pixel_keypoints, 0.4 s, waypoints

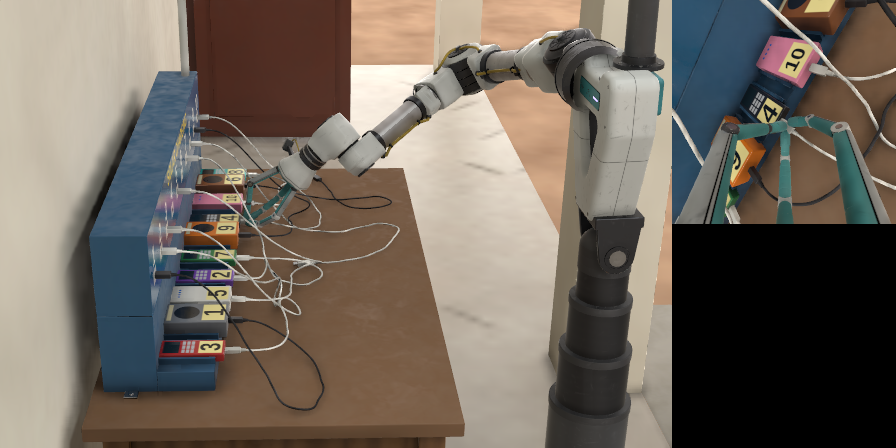R -199 -14 2496, -69 61 39, 72 62 30, 4, tips 0 -1 196, 11 7 199, -8 7 198. Base. Camera 1052, 0 -91 -40

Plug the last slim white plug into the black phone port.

R448440500406482499417496501t500501500i470491487m528491488 B500500500
